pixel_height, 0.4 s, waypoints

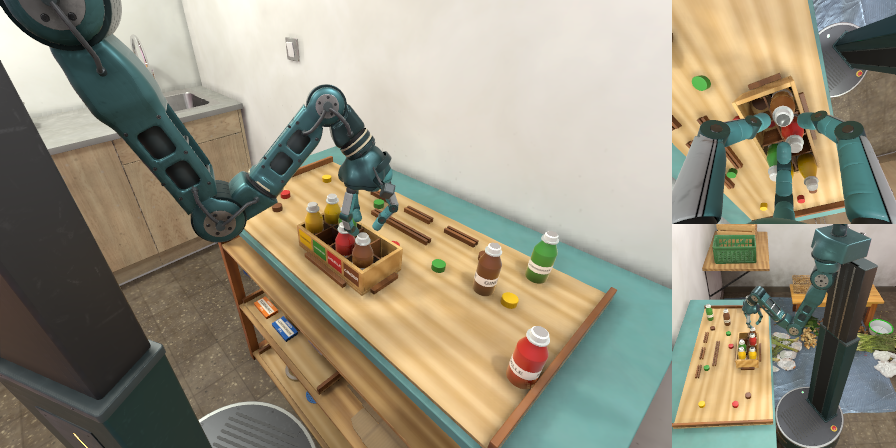R 39 406 589, -3 100 0, -98 -3 17, 38, tips 0 -27 152, 24 14 153, -24 14 152. Base. Camera 577, -2 57 82, 100 4 0

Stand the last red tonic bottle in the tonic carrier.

R362221173500500500501t500500500i500500500m500501500 B500500500
